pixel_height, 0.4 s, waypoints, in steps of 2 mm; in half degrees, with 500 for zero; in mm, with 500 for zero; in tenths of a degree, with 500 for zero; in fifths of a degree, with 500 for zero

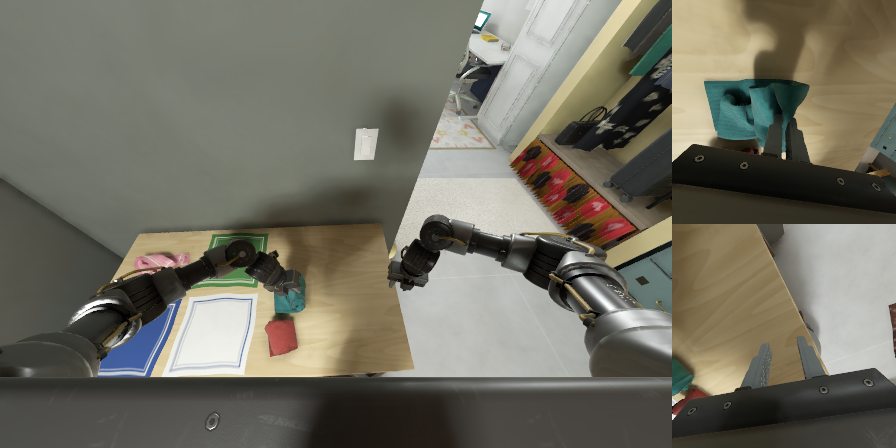R 211 729 302, -7 100 2, 98 7 -21, 36. L -142 781 308, 33 94 5, 94 -33 3, 7. Base. Head 0 52. Camera 1632, 0 79 61, 100 0 0

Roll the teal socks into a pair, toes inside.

R397285451 L286291423500489473499 B500500500
